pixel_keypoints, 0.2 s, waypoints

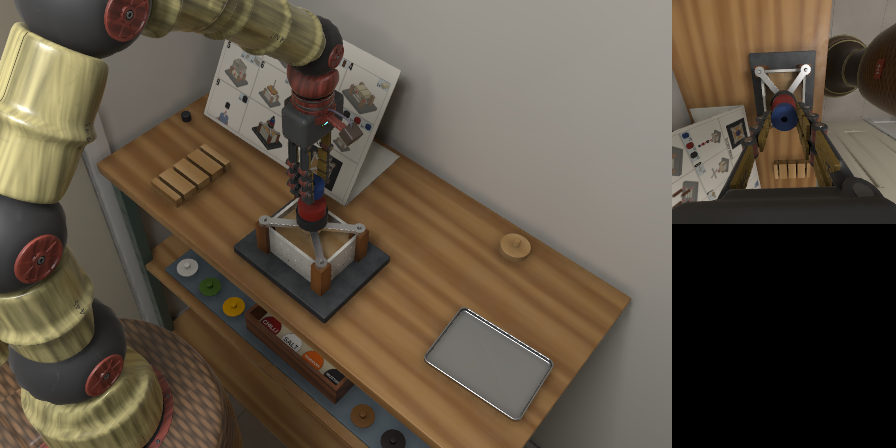R -40 -72 1160, -3 63 78, -66 57 -49, 39. Base. Camera 1081, 3 -62 -78

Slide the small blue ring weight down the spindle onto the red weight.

R476371514485434511466459515
